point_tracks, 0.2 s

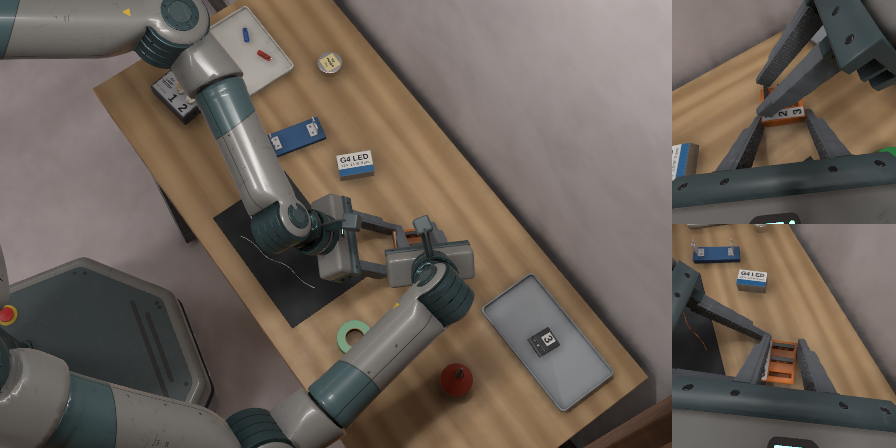R 132 14 1627, -6 -33 94, 99 -12 3, 43. L 97 46 1644, 69 17 70, 12 93 -35, 67. Camera 1582, -2 -34 -94
0: (426.4, 257.9, 1.513)
1: (396.3, 233.9, 1.626)
2: (434.3, 229.5, 1.627)
10: (343.9, 239.0, 1.560)
11: (396.8, 275.4, 1.629)
12: (389.4, 226.2, 1.659)

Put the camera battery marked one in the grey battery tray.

0: (426.3, 257.6, 1.516)
1: (396.3, 233.5, 1.628)
2: (434.2, 229.0, 1.630)
10: (343.8, 239.1, 1.560)
11: (396.5, 273.3, 1.630)
12: (389.6, 228.2, 1.658)
